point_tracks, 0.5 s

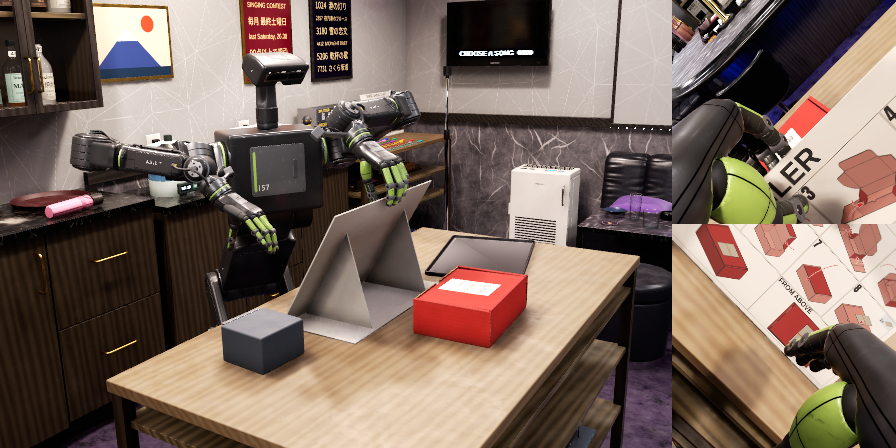R -202 54 1678, 10 97 21, 93 -1 -37, 96, tips 15 -12 123, 21 106 124, 4 106 125, -13 106 122, -28 104 102. L 105 -52 1554, 16 98 12, -65 1 76, 29, tips 15 -25 124, 21 -70 125, 4 -67 125, -13 -68 121, -28 -69 109. Base. Camera 592, -3 -97 -25
0: (244.9, 196.7, 1.653)
1: (230.0, 245.7, 1.700)
2: (272.8, 245.6, 1.657)
3: (0.015, -0.012, 0.123)
4: (0.021, 0.106, 0.124)
5: (0.004, 0.106, 0.125)
6: (-0.013, 0.106, 0.122)
7: (-0.028, 0.104, 0.102)
10: (374.0, 146.1, 1.539)
11: (374.5, 200.0, 1.572)
12: (389.8, 199.2, 1.535)
13: (0.015, -0.025, 0.124)
14: (0.021, -0.070, 0.125)
15: (0.004, -0.067, 0.125)
16: (-0.013, -0.068, 0.121)
17: (-0.028, -0.069, 0.109)
base: (0.000, 0.000, 0.000)

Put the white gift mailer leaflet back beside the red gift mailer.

0: (244.9, 196.8, 1.653)
1: (230.1, 245.7, 1.700)
2: (272.8, 245.6, 1.657)
4: (0.022, 0.105, 0.124)
6: (-0.013, 0.107, 0.122)
10: (373.6, 139.1, 1.536)
11: (371.8, 193.4, 1.575)
12: (392.1, 192.1, 1.526)
13: (0.015, -0.017, 0.124)
14: (0.021, -0.077, 0.125)
15: (0.004, -0.077, 0.125)
16: (-0.013, -0.078, 0.121)
17: (-0.027, -0.080, 0.109)
